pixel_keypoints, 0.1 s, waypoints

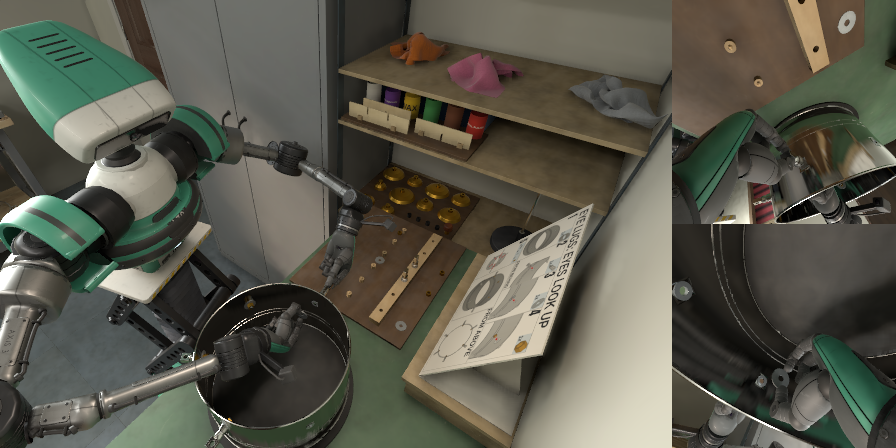R -80 202 843, 47 -59 65, 0 74 67, 11, tips 17 28 106, 18 64 108, 6 44 66, -10 42 60, -22 40 54. L -16 145 895, -45 64 -62, -2 -70 -71, 0, tips 16 -40 124, 16 -55 125, 7 -45 63, -10 -43 56, -22 -42 51. Base. Camera 833, 0 -73 -68

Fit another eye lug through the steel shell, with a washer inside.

R435695499464626503465635497t500502499i500497499m500500499r500500499l501501500 L511543497490588496491596496t502488496i501511496m500500501r499501501l500500500 B500500500
